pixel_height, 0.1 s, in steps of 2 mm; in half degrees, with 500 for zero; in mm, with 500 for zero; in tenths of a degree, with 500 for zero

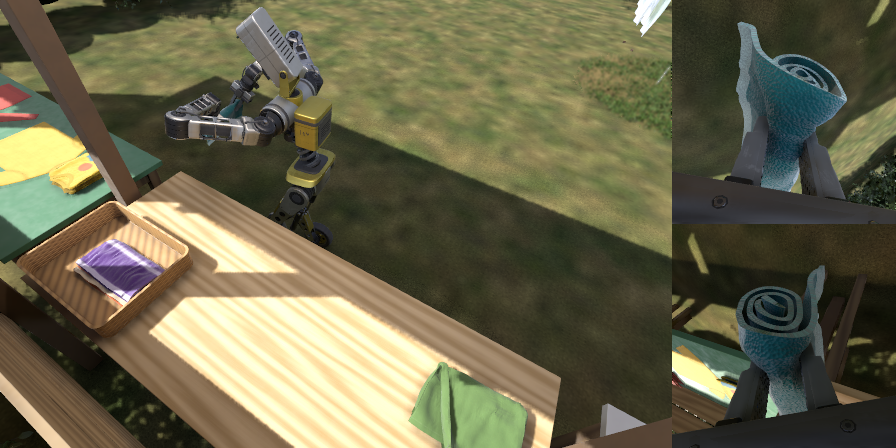R -473 941 1595, -56 82 -9, 79 50 -36, 25. L -552 941 1422, -32 83 45, -79 -50 36, 25. Base. Camera 1936, 4 75 66, 100 -6 0

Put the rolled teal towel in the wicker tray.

R233106498500500500499 L209124498500500500499 B508500500
